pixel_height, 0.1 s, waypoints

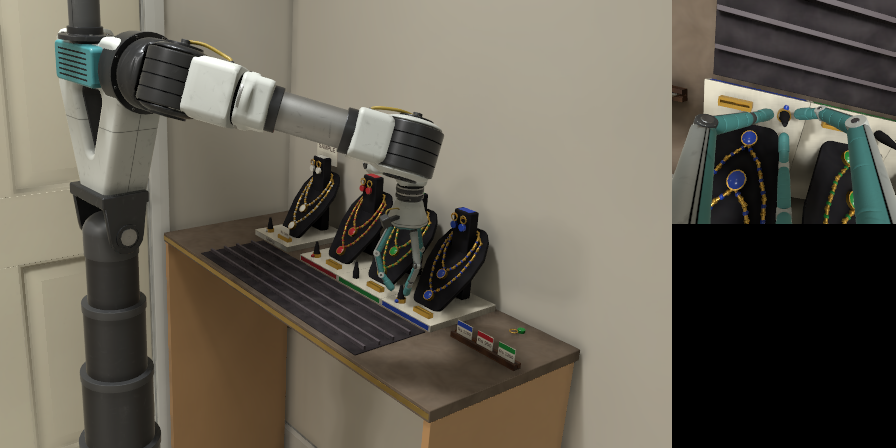R 175 672 1573, 0 100 0, -34 0 94, 31, tips 0 -22 200, 19 11 200, -19 11 200. Base. Camera 722, 1 32 95, 100 -4 0

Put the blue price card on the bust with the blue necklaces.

R402278069500499500496t500503500i497499500m503499500 B500500500
